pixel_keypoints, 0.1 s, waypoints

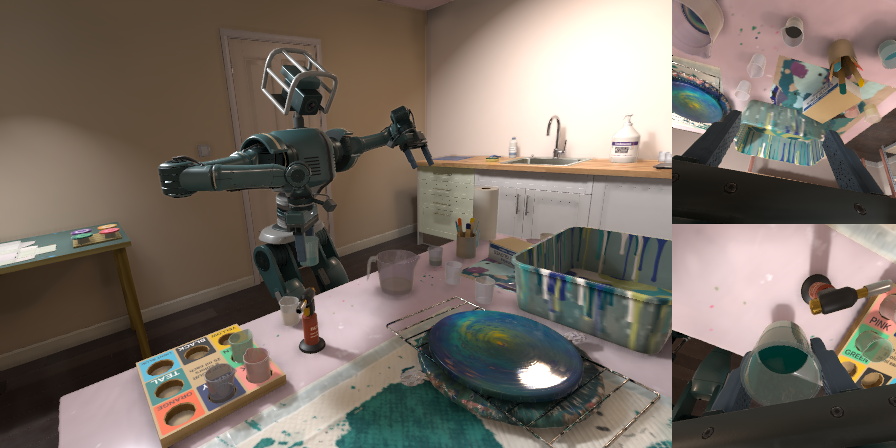R -78 76 922, 7 96 27, -27 28 -92, 55. L 325 -226 1306, 38 91 -15, 77 -22 60, 87. Base. Camera 539, -7 -96 -26

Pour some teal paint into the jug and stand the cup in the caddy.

R452480476464539473452553482 L572367500 B500500500
